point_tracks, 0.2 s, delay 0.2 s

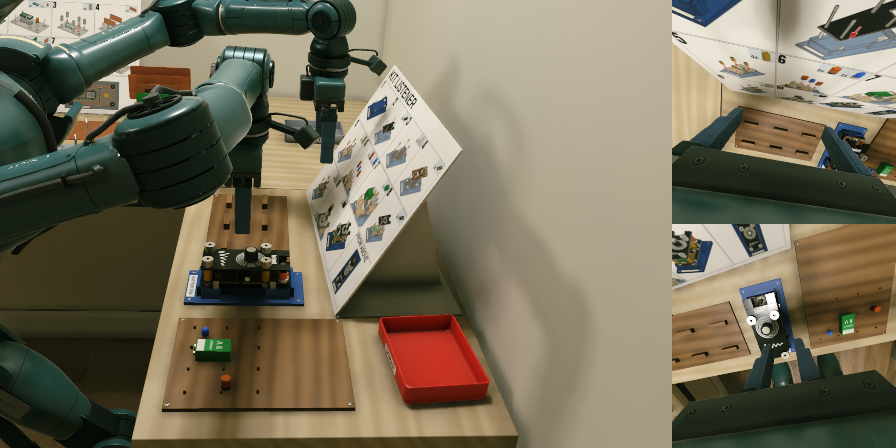R -130 -7 982, -8 89 45, 8 46 -88, 30. L -21 -139 1198, -7 89 46, 9 46 -88, 110. Base. Camera 584, 7 -89 -46
0: (243.5, 136.7, 0.927)
1: (242.7, 209.8, 1.004)
2: (241.5, 225.9, 0.960)
10: (327.4, 72.5, 1.143)
11: (326.0, 156.1, 1.141)
12: (320.1, 128.5, 1.256)
base: (0.000, 0.000, 0.000)

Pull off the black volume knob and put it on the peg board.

0: (252.0, 157.3, 0.972)
1: (251.1, 225.5, 1.049)
2: (250.4, 241.8, 1.005)
10: (327.4, 72.7, 1.143)
11: (326.0, 156.3, 1.141)
12: (320.0, 128.6, 1.256)
